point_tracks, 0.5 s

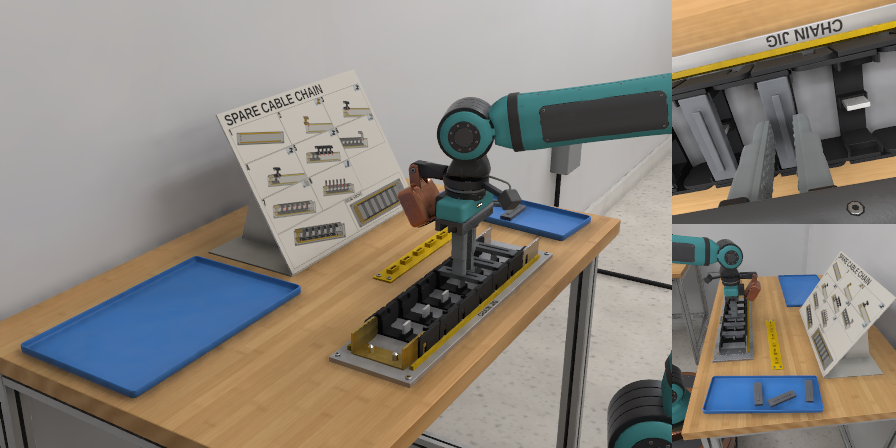R 203 65 1438, 2 93 37, -55 32 -77, 16. Camera 1504, -2 -93 -37
0: (464.6, 192.9, 1.393)
1: (466.9, 259.7, 1.451)
2: (456.9, 267.6, 1.424)

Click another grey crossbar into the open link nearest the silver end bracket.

0: (478.8, 162.2, 1.457)
1: (477.7, 226.7, 1.517)
2: (474.4, 234.7, 1.486)
